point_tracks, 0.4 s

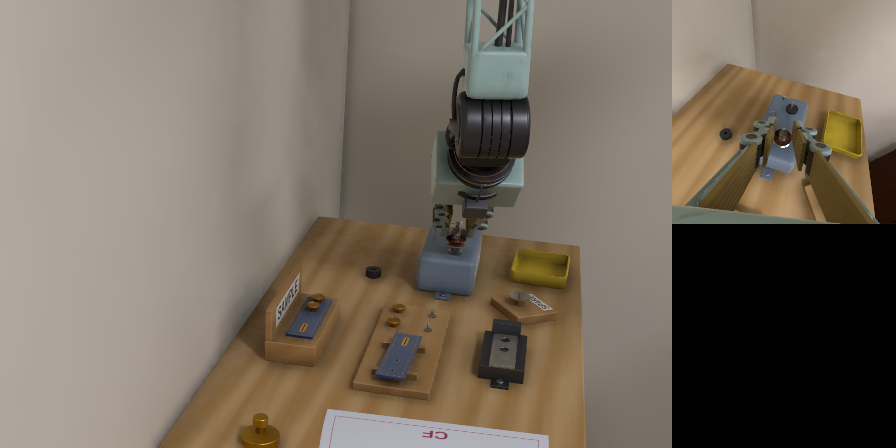R 191 -3 1626, -1 36 93, 100 5 0, 28. Camera 1507, 5 -94 -34
0: (467.6, 191.4, 1.514)
1: (441.8, 220.6, 1.626)
2: (472.9, 222.1, 1.626)

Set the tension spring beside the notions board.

0: (467.7, 191.3, 1.515)
1: (448.0, 220.8, 1.627)
2: (466.9, 221.7, 1.626)
